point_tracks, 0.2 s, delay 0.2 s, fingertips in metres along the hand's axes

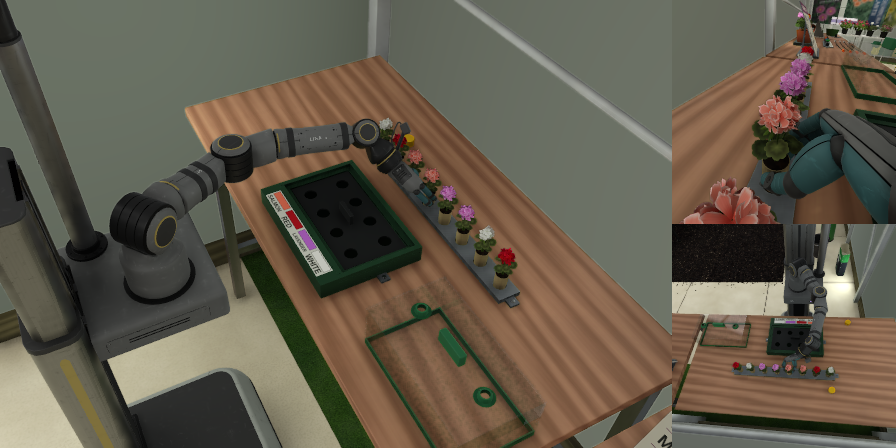R 224 -72 1596, 61 40 68, 32 67 -67, 24, tips 13 20 104, 17 56 105, 4 56 105. Base. Camera 1116, -1 -71 -70
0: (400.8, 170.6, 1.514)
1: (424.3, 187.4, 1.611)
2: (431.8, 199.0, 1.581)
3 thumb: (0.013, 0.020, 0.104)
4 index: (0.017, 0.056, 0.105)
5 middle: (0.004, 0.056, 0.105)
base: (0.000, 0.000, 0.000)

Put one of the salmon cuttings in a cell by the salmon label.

0: (400.7, 170.3, 1.515)
1: (425.5, 189.2, 1.606)
2: (430.3, 196.6, 1.587)
3 thumb: (0.013, 0.024, 0.104)
4 index: (0.017, 0.053, 0.104)
5 middle: (0.004, 0.053, 0.105)
